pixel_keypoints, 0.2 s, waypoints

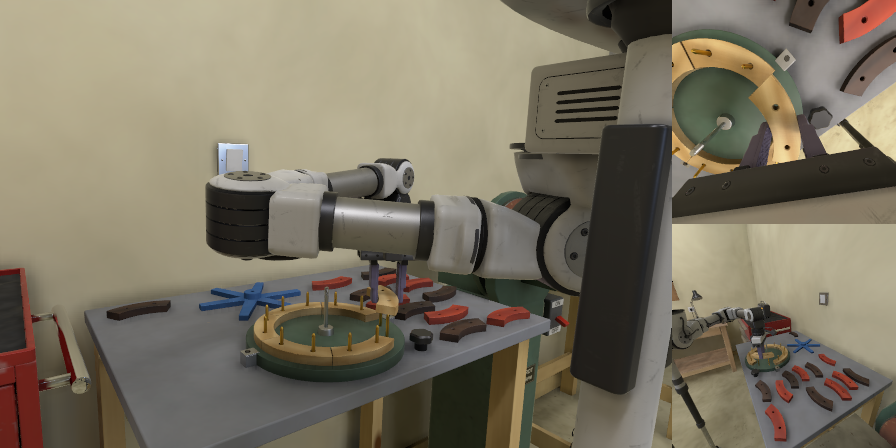R 96 135 837, -3 99 16, 99 1 10, 37. Base. Camera 351, 3 -99 -15

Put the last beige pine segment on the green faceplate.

R552517502543609504554610499 B500500500
